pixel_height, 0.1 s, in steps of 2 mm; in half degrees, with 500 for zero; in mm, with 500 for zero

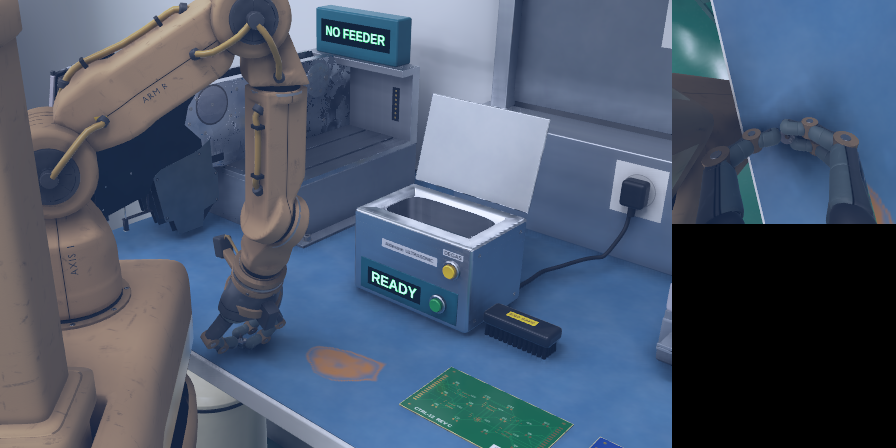R -120 552 868, -25 91 34, 79 -1 61, 3, tips 0 -10 107, 10 3 108, -10 12 109. Camera 1436, 0 41 91, 100 0 0

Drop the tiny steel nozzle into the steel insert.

R240337446500503501497t500503500i500499500m500494498
